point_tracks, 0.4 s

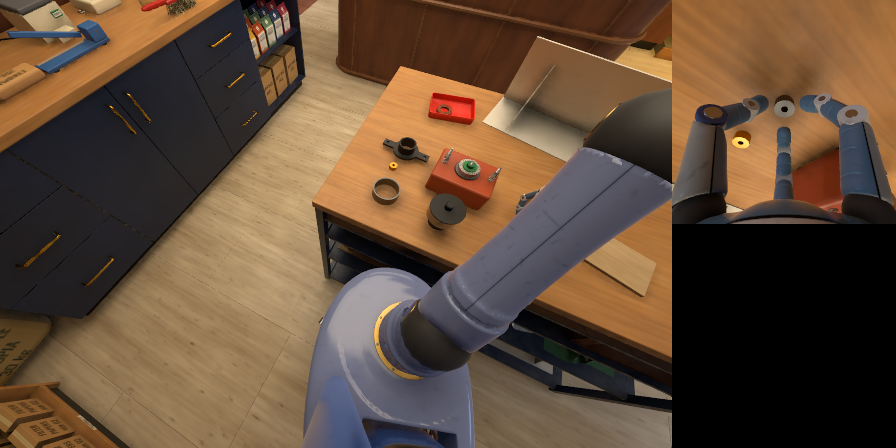R 531 -6 683, 0 47 88, -96 -25 13, 40, tips 0 -28 147, 24 14 147, -25 14 146. Base. Head 8 62. Camera 628, 0 -47 -88
0: (561.4, 196.3, 0.577)
1: (537.8, 223.4, 0.679)
2: (514.7, 218.0, 0.686)
3: (0.000, -0.028, 0.147)
4: (0.024, 0.014, 0.147)
5: (-0.025, 0.014, 0.146)
base: (0.000, 0.000, 0.000)
head: (0.138, 1.081)

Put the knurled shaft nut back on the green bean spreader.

0: (557.7, 198.9, 0.585)
1: (535.0, 225.2, 0.688)
2: (512.2, 219.9, 0.695)
3: (0.000, -0.028, 0.146)
5: (-0.025, 0.014, 0.147)
head: (0.135, 1.080)
